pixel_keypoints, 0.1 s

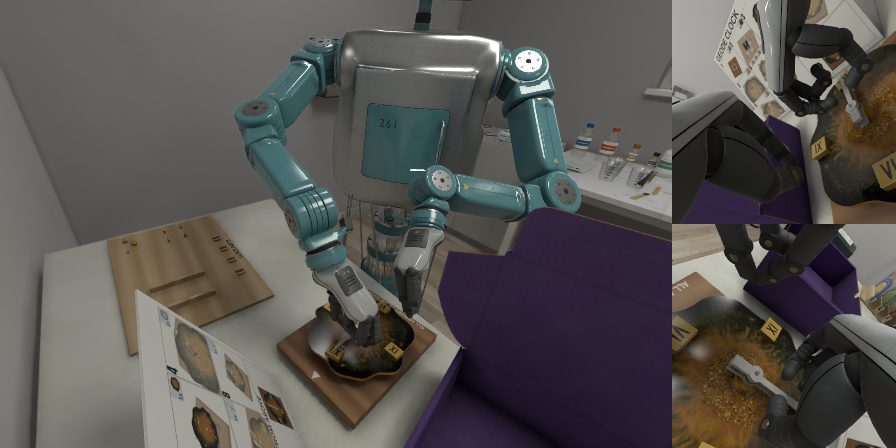R 25 190 538, -8 85 53, 66 44 -61, 9, tips 17 29 107, 18 64 108, 7 44 70. L 128 144 536, 7 98 18, 46 -19 87, 0, tips 16 -41 123, 17 -52 124, 6 -44 72. Base. Camera 1288, 5 -86 -50

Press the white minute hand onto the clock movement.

R522586500507656503521675497t500499500i500501500m500500504 Lt500498500i500501500m500500498 B500500500
